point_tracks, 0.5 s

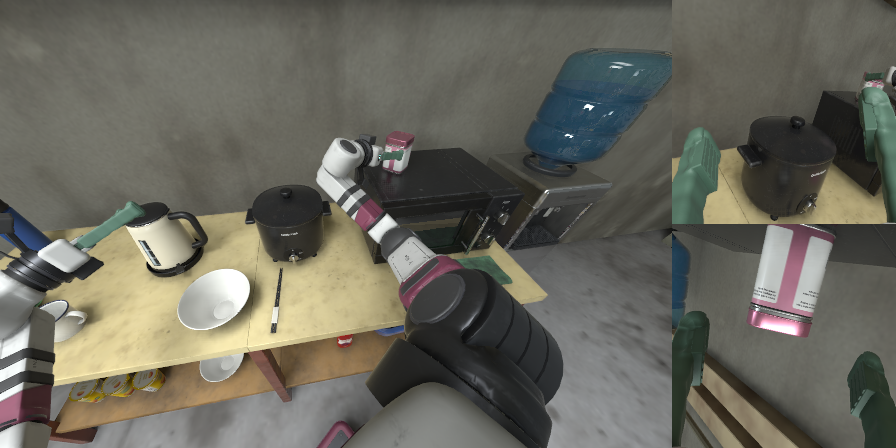R 134 -218 661, 58 -32 75, -80 -40 45, 100. L -402 -19 432, 42 -68 60, 77 -8 -63, 100. Camera 659, 0 -75 -66
0: (360.2, 152.6, 0.571)
1: (399.3, 154.6, 0.634)
2: (363.1, 144.1, 0.688)
10: (53.1, 261.8, 0.360)
11: (133.0, 209.6, 0.394)
12: (121.2, 216.3, 0.470)

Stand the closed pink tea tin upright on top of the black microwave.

0: (357.9, 151.7, 0.562)
1: (397.9, 153.9, 0.625)
2: (361.4, 143.3, 0.679)
10: (53.6, 261.6, 0.360)
11: (133.3, 209.5, 0.395)
12: (121.5, 216.2, 0.470)
